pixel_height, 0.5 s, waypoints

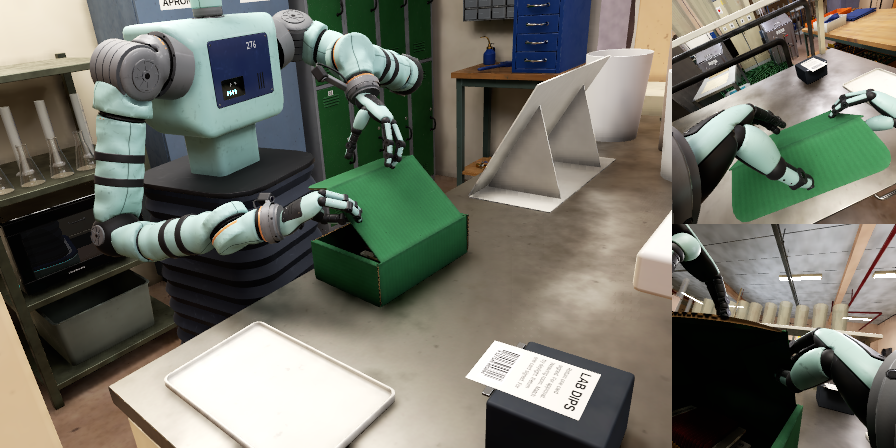R -2 324 782, 88 42 20, 46 -73 -50, 0, tips 10 36 102, 19 48 105, 2 49 104. L 34 260 892, -29 91 -29, -78 -5 62, 74, tips 12 4 104, 18 -83 106, 3 -83 106. Base. Camera 456, -4 39 92, 100 9 0

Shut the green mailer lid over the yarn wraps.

R353216131500500500500t502529482i497477488m502486493 L368163182492499492492t500495500i500504500m500505500 B500500500
